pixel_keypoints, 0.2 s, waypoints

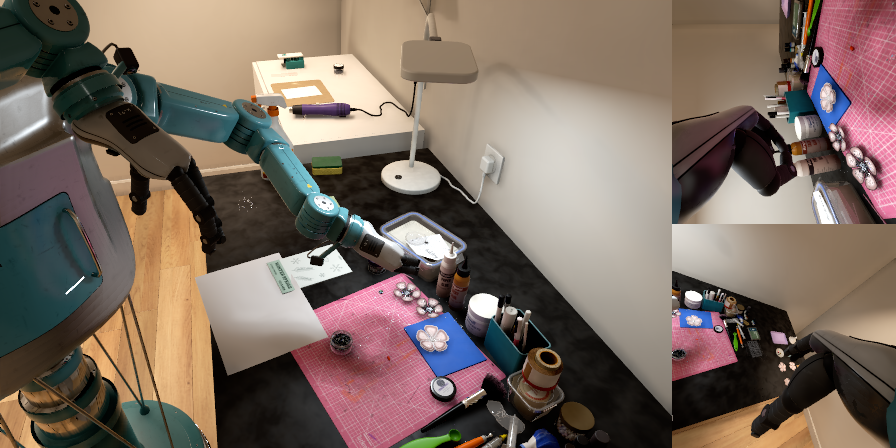R -183 -3 522, 0 80 60, 87 30 -40, 96, tips 15 -12 123, 21 106 124, 4 106 125. L 151 83 941, 66 25 71, -63 -34 70, 0, tips 18 -38 106, 19 -53 107, 6 -44 69. Camera 754, 0 -80 -60

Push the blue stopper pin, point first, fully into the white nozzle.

R314347500 L537525510580529489586536487t500499499i500501499m500500500
